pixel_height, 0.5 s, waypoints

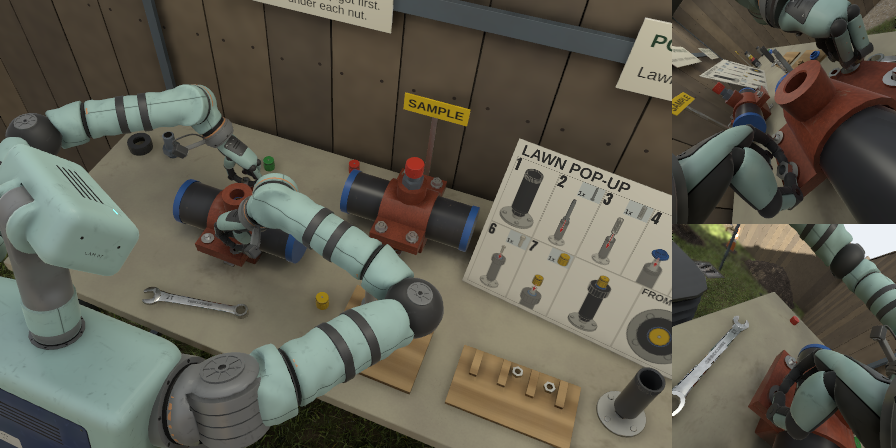R -197 938 711, 0 100 0, -88 0 48, 0, tips 16 30 90, 17 42 88, 6 38 53. L -191 939 879, 0 100 0, -95 0 32, 6, tips 15 -25 91, 16 -50 91, 5 -38 52. Base. Camera 1018, 0 77 63, 100 1 0

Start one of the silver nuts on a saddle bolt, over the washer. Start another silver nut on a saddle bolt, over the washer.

R236242094500500500507t498494501i498513504m500498506 L246183079500500500494t500492497i501506497m500501501 B500500500
